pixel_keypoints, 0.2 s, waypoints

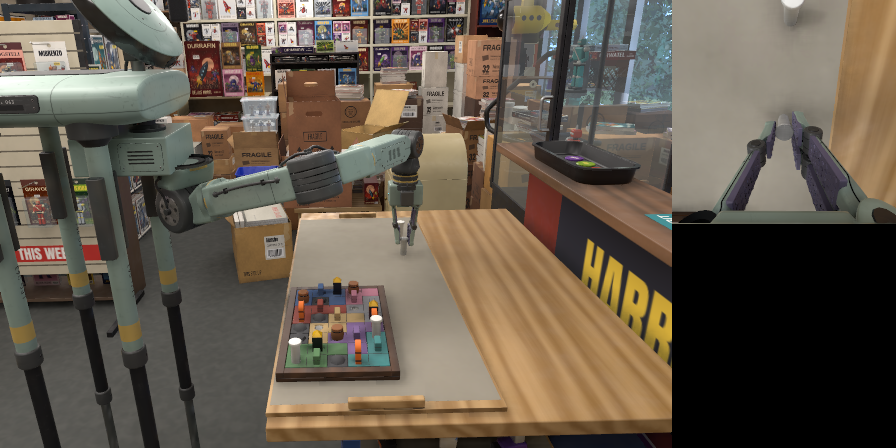R 178 34 1342, 2 94 34, 100 -2 -1, 20. Base. Camera 550, -2 -94 -34

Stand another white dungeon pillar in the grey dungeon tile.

R567450497560516497572515497 B500500500
